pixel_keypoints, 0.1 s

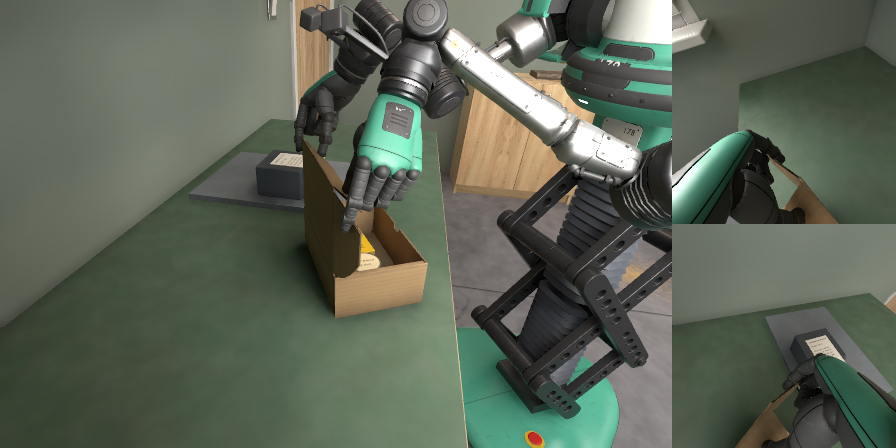R -47 -137 669, -21 96 17, -54 -26 80, 43, tips 13 5 124, 15 83 125, 6 44 75, -10 40 66, -21 39 60. L 16 -29 486, -35 69 63, 5 -66 75, 38, tips 15 -13 124, 15 -88 126, 6 -43 74, -10 -40 66, -22 -39 59. Base. Camera 425, 2 -86 -51

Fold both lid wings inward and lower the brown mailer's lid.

R488280488481388509471384493t502513500i500489500m500501500r500500500l501500499 L549341518512447505517484515t500495500i500496500m500500500r500500499l500500500 B500500500
